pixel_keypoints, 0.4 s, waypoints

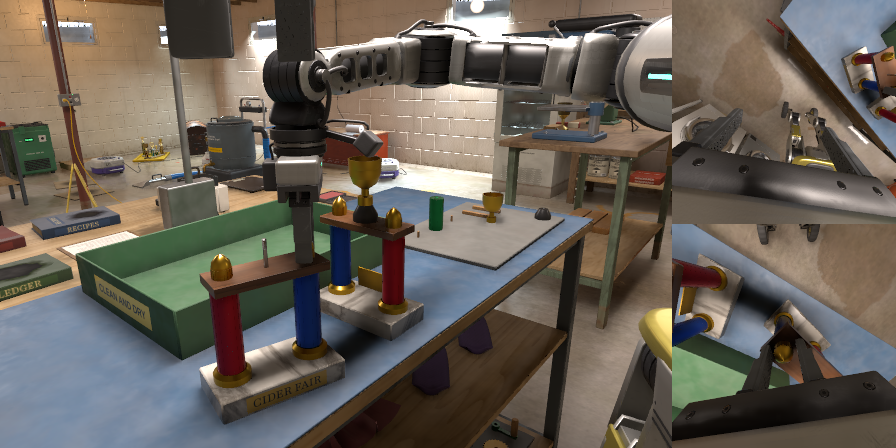R -39 30 627, 3 95 30, -1 30 -95, 33. L -35 -87 222, 3 95 30, 19 -30 93, 110. Base. Camera 1245, -3 -95 -30

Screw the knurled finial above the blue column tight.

R464393502454527488483539516 L401045501 B500500500
